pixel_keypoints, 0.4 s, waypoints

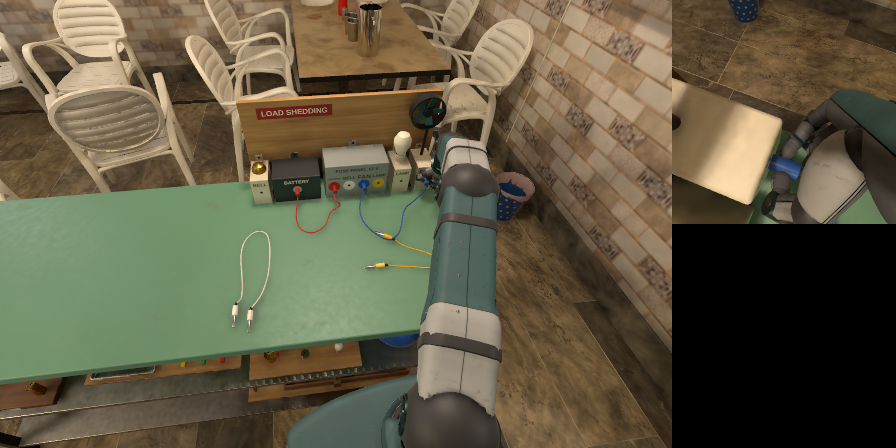R 287 -135 1090, -52 21 83, 83 33 44, 7, tips 15 31 106, 18 61 108, 7 45 63. Base. Head -15 49. Camera 769, 0 -66 -75

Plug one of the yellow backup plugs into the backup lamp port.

R622414465588429467596436472t502494500i499508499m499499511 B500500500
